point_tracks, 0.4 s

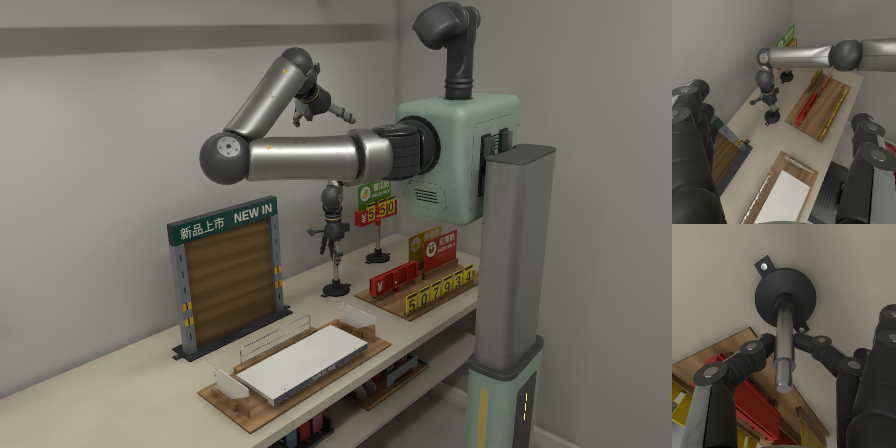R -2 128 1975, 5 95 32, -33 -29 90, 12, tips 0 -15 144, 23 89 140, 0 15 145, -23 78 145. L -33 -287 1476, 23 21 95, 96 13 -26, 126, tips 0 76 145, 23 -74 147, 0 -74 147, -23 -74 147. Base. Camera 898, -2 -94 -33
0: (332.8, 227.0, 1.936)
1: (336.1, 260.0, 1.960)
2: (333.1, 256.9, 1.989)
3: (0.000, -0.015, 0.144)
4: (0.023, 0.089, 0.140)
5: (0.000, 0.015, 0.145)
6: (-0.023, 0.078, 0.145)
10: (310.5, 97.1, 1.363)
11: (348.9, 118.5, 1.457)
12: (297.4, 114.3, 1.496)
13: (0.000, 0.076, 0.145)
14: (0.023, -0.074, 0.147)
15: (0.000, -0.074, 0.147)
16: (-0.023, -0.074, 0.147)
base: (0.000, 0.000, 0.000)

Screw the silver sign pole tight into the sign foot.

0: (332.8, 227.0, 1.936)
1: (336.7, 260.7, 1.954)
2: (332.5, 256.3, 1.996)
3: (0.000, -0.026, 0.144)
4: (0.023, 0.093, 0.137)
5: (0.000, 0.024, 0.145)
6: (-0.023, 0.086, 0.141)
10: (310.4, 97.1, 1.363)
11: (348.8, 118.6, 1.457)
12: (297.2, 114.3, 1.496)
